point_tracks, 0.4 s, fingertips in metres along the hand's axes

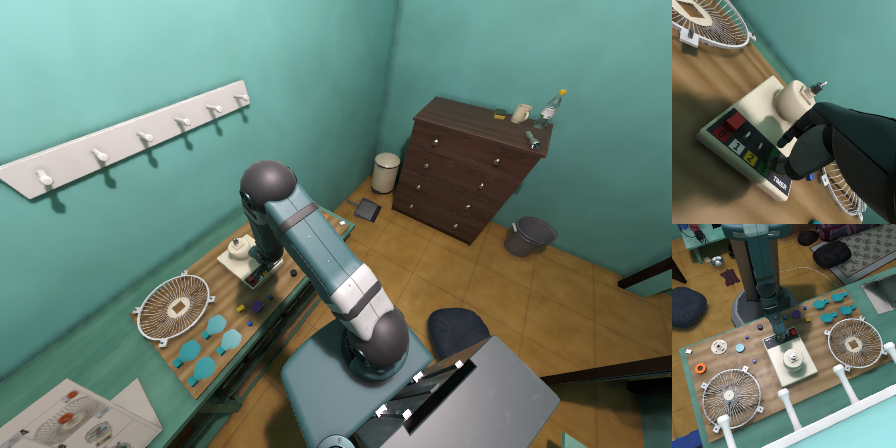R -298 160 922, 4 57 82, -80 -47 37, 11, tips 16 29 124, 16 64 126, 6 45 63. Base. Camera 1666, 0 -64 -77
0: (252.6, 248.1, 0.823)
1: (265.3, 264.0, 0.916)
2: (260.1, 260.0, 0.928)
3 thumb: (0.016, 0.029, 0.124)
4 index: (0.016, 0.064, 0.126)
5 middle: (0.006, 0.045, 0.063)
base: (0.000, 0.000, 0.000)

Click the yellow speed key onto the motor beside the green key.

0: (247.2, 262.9, 0.774)
1: (255.8, 282.7, 0.855)
2: (250.9, 277.1, 0.869)
3 thumb: (0.016, 0.027, 0.124)
4 index: (0.015, 0.066, 0.125)
5 middle: (0.006, 0.042, 0.070)
